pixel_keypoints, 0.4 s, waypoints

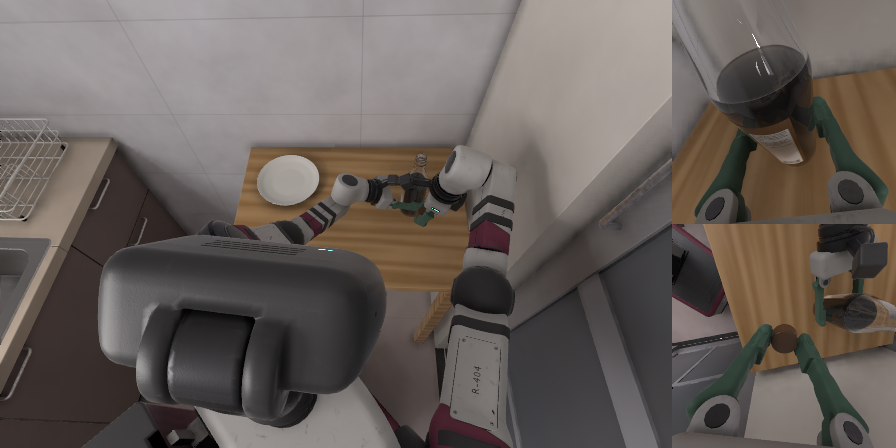R 209 -27 840, -12 36 92, 45 -81 38, 30. L 223 -81 1015, 93 6 35, 14 85 -51, 65. Camera 919, -5 -51 -86

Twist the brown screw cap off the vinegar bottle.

R600484583578505586582496570 L539452507582483498571433515
